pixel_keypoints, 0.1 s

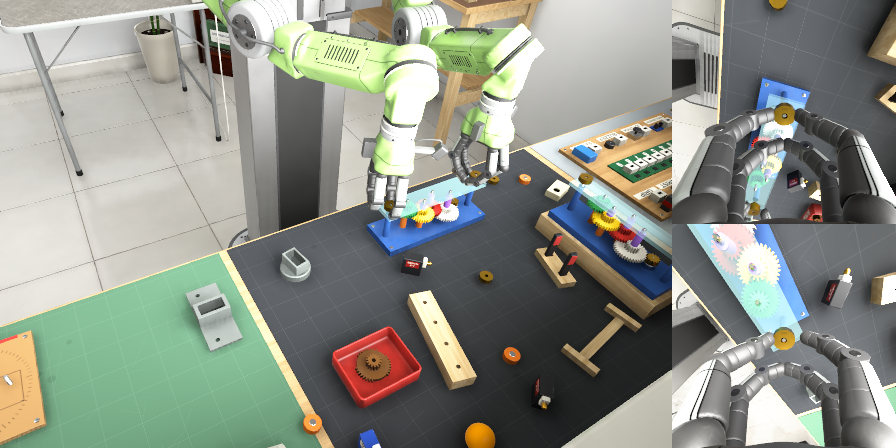R 84 -39 905, -11 73 68, 5 68 -73, 26, tips 19 -16 146, 18 26 148, -18 5 140, -18 -5 141. L 271 -94 980, -10 75 65, 70 52 -49, 18, tips 18 17 145, 18 -17 145, -18 -5 141, -18 5 141. Base. Camera 688, 6 -72 -69

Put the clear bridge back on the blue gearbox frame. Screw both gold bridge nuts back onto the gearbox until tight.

R556385503546458495543468515t500525487i500454475m500478487r500522487 L650347502634430505628420501t500476488i500533482m500521489r500479489 B500500500
